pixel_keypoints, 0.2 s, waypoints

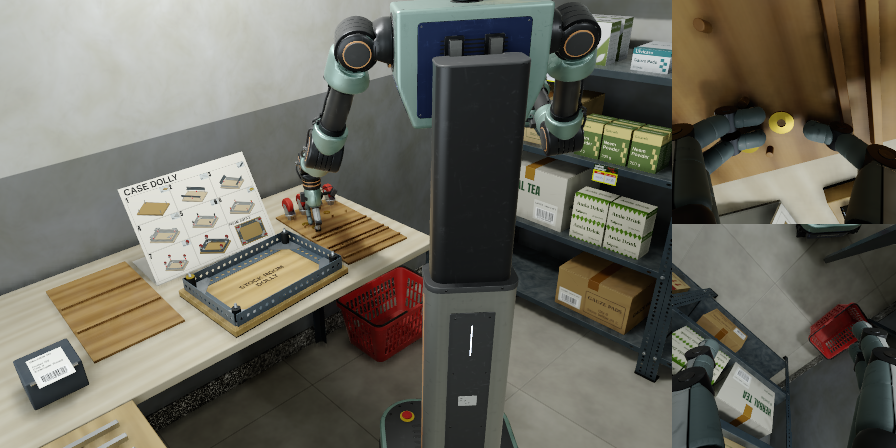R 611 -234 1843, 6 89 46, -100 5 3, 126, tips 0 -75 146, 12 74 147, -12 74 147. L -69 10 1916, 6 89 46, 24 43 -87, 32, tips 0 26 130, 12 -24 131, -12 -24 131. Base. Camera 895, -6 -89 -46

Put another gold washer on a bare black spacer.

R689338500t500500500i500500500m500500500 L476457501480509503477501499t500500500i500500500m500500500 B500501500
